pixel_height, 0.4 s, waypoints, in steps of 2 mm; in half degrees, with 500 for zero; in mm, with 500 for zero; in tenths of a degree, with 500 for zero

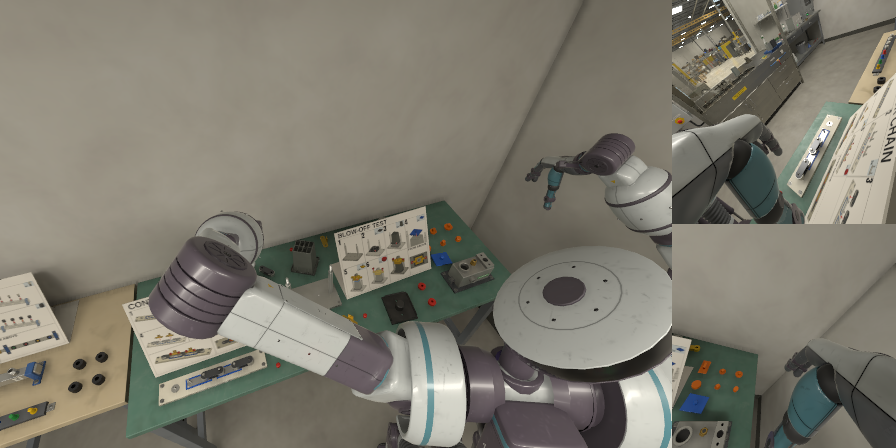R 697 672 792, 0 100 0, 6 0 100, 119, tips 21 -14 152, 30 130 154, 6 130 155. L -303 893 490, -3 100 5, 19 -5 98, 61, tips 21 -3 153, 22 -113 155, 8 -54 92. Base. Camera 2012, 1 73 68, 100 -1 0

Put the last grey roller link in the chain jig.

R538189670 L247267585507445490501t500500500i500500500m500499499 B500500500
